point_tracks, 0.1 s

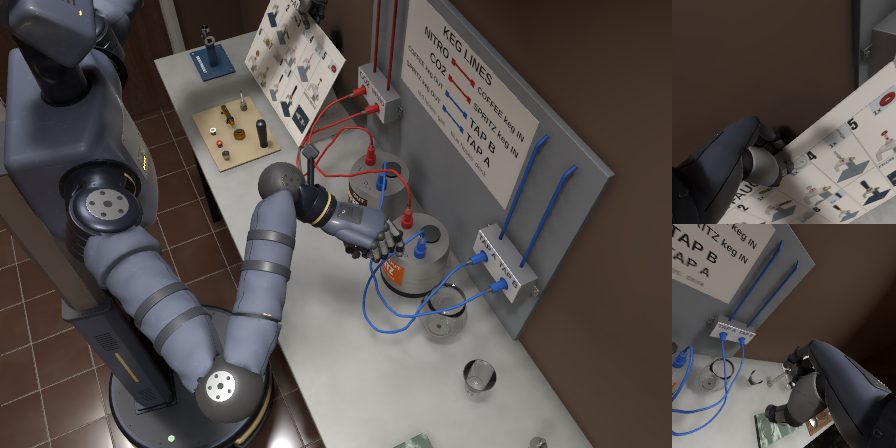R 71 48 1044, 28 64 71, 95 -5 -32, 41, tips 15 8 124, 15 85 125, 6 44 74, -10 40 67, -21 39 60. L -71 -559 1677, -14 62 77, -91 22 -34, 0, tips 15 -39 124, 20 -52 124, 3 -51 125, -13 -51 122, -27 -57 109. Base. Camera 2180, 0 -57 -82
0: (358.6, 205.0, 0.958)
1: (359.0, 251.4, 1.054)
2: (393.1, 250.0, 1.034)
3: (0.015, 0.008, 0.124)
4: (0.015, 0.085, 0.125)
5: (0.006, 0.044, 0.074)
6: (-0.010, 0.040, 0.067)
7: (-0.021, 0.039, 0.060)
10: (314.6, -15.9, 1.584)
11: (306.4, 24.2, 1.673)
12: (313.0, 23.4, 1.680)
13: (0.015, -0.039, 0.124)
14: (0.020, -0.052, 0.124)
15: (0.003, -0.051, 0.125)
16: (-0.013, -0.051, 0.122)
17: (-0.027, -0.057, 0.109)
base: (0.000, 0.000, 0.000)

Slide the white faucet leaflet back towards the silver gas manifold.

0: (358.7, 205.2, 0.958)
1: (359.2, 251.6, 1.054)
2: (393.0, 250.2, 1.034)
5: (0.006, 0.043, 0.075)
10: (317.6, -10.3, 1.570)
11: (309.0, 29.5, 1.660)
12: (315.8, 28.9, 1.666)
13: (0.017, -0.059, 0.116)
14: (0.020, -0.043, 0.120)
15: (0.004, -0.044, 0.121)
16: (-0.012, -0.046, 0.119)
17: (-0.027, -0.058, 0.109)
